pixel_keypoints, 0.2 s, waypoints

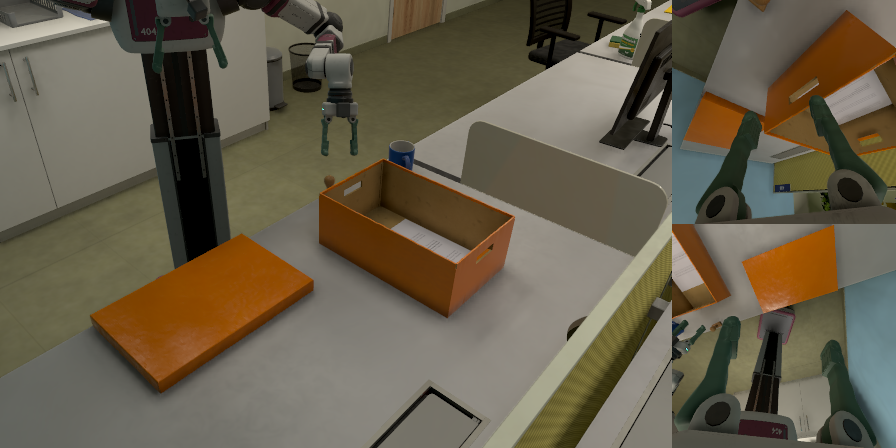R -264 -292 1063, -2 82 58, -97 13 -21, 100. L 9 -194 1536, -1 98 21, 97 -4 24, 62. Camera 1683, 2 -82 -58

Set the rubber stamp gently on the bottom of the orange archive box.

R346156500388255500321262500 L497328531513394526484397522
